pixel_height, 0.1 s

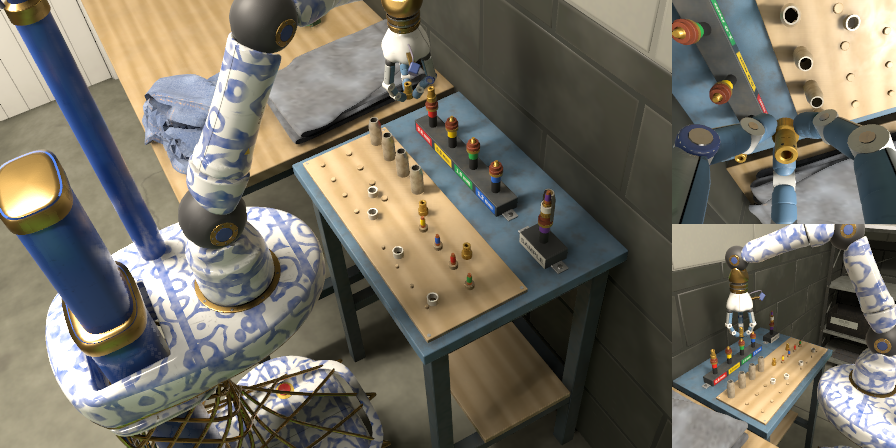R 12 903 1145, -1 100 0, -92 -1 40, 15, tips 0 -15 146, 14 8 146, -14 8 146. Base. Camera 1101, -11 74 67, 99 14 0

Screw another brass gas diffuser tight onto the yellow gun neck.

R426090184501445499485t500505498i494496497m507495496 B500500500
